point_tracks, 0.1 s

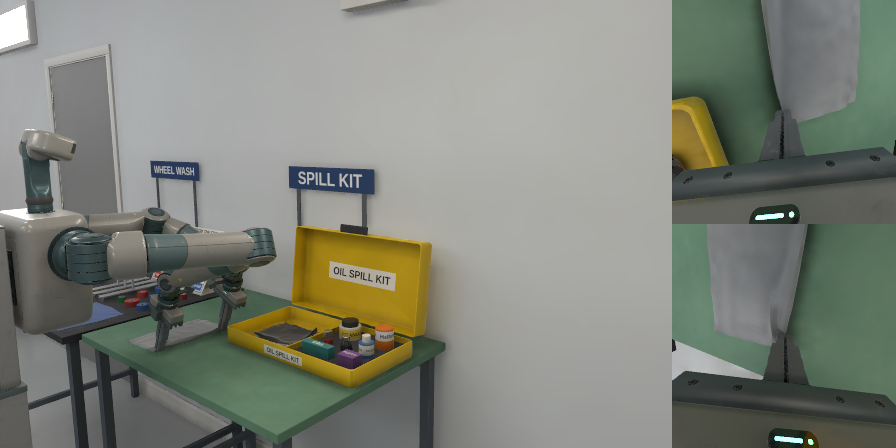R -576 400 1824, -27 88 39, 69 46 -55, 2. L -409 366 2010, -26 88 40, -70 -46 55, 2. Base. Camera 697, -1 -99 -16
0: (164.5, 315.1, 1.777)
1: (157.3, 343.0, 1.830)
2: (160.8, 347.0, 1.818)
10: (227.9, 297.0, 1.962)
11: (219.9, 322.8, 2.016)
12: (223.6, 326.2, 2.004)
base: (0.000, 0.000, 0.000)

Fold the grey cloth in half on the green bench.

0: (164.5, 315.2, 1.778)
1: (157.5, 343.3, 1.830)
2: (160.9, 347.1, 1.818)
10: (228.1, 297.0, 1.962)
11: (220.0, 322.7, 2.016)
12: (223.5, 326.1, 2.004)
